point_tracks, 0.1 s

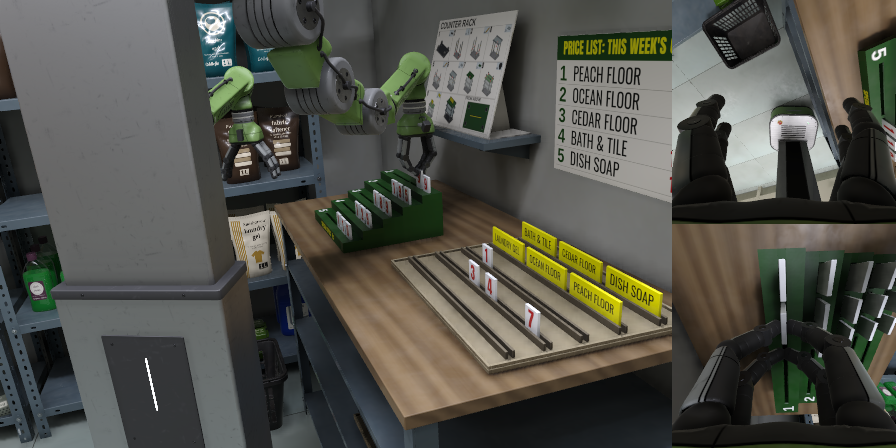R 214 -145 1479, 8 95 30, -97 15 -21, 1, tips 18 -8 146, 18 9 147, -18 5 145, -18 -6 146. L -243 -143 1598, 9 95 31, 98 -2 -21, 126, tips 18 74 147, 18 -74 147, -18 -74 147, -18 74 147. Base. Camera 503, -9 -95 -31
0: (414.0, 122.9, 1.444)
1: (419.5, 167.9, 1.482)
2: (412.2, 168.9, 1.477)
3: (0.018, -0.008, 0.146)
4: (0.018, 0.009, 0.147)
5: (-0.018, 0.005, 0.145)
6: (-0.018, -0.006, 0.146)
10: (244.3, 131.3, 1.561)
11: (274.5, 171.9, 1.582)
12: (226.3, 174.1, 1.613)
13: (0.018, 0.074, 0.147)
14: (0.018, -0.074, 0.147)
15: (-0.018, -0.074, 0.147)
16: (-0.018, 0.074, 0.147)
base: (0.000, 0.000, 0.000)

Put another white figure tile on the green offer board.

0: (414.1, 125.0, 1.445)
1: (419.5, 169.9, 1.483)
2: (412.4, 170.9, 1.479)
3: (0.019, 0.002, 0.141)
4: (0.016, -0.006, 0.140)
5: (-0.018, -0.007, 0.140)
6: (-0.018, 0.007, 0.139)
10: (244.3, 131.3, 1.561)
11: (274.5, 172.0, 1.583)
12: (226.3, 174.2, 1.613)
